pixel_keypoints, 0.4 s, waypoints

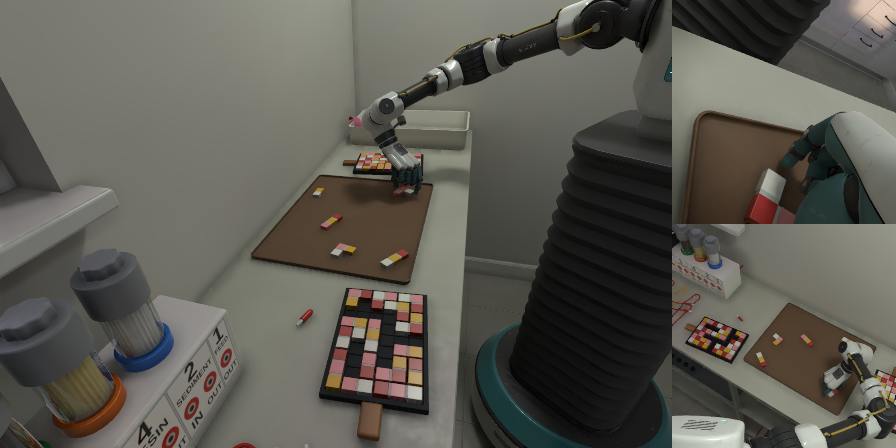R 213 -113 1086, 8 85 53, 69 34 -64, 39, tips 15 10 124, 15 83 125, 6 44 74, -10 40 66, -21 39 59. Base. Camera 526, -7 -84 -53

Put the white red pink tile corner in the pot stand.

R570391505562443501575450507t499500500m500500499r500500500l499500500 B500500500
